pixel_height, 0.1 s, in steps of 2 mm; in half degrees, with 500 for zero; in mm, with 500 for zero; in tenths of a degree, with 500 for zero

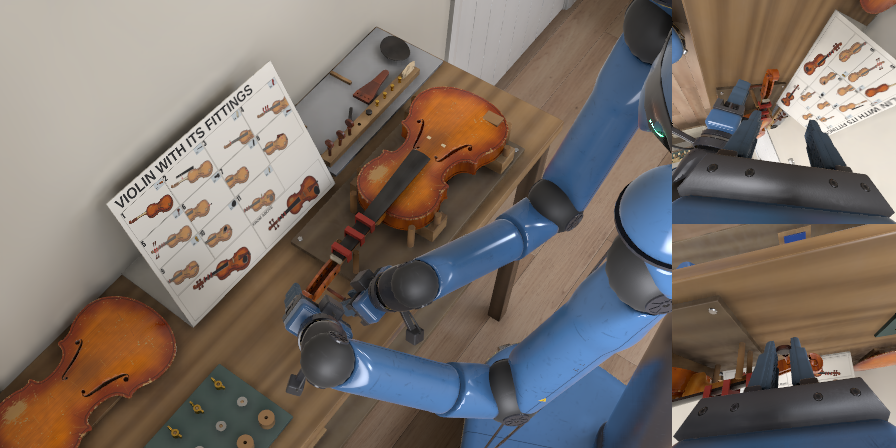R 1 1468 848, -45 83 33, -60 0 -80, 20. L -63 1316 756, -13 64 76, -79 -53 30, 63. Base. Camera 2378, -2 82 57, 100 2 0

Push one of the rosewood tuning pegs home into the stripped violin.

R349301455499500499480 L311304531 B500500500
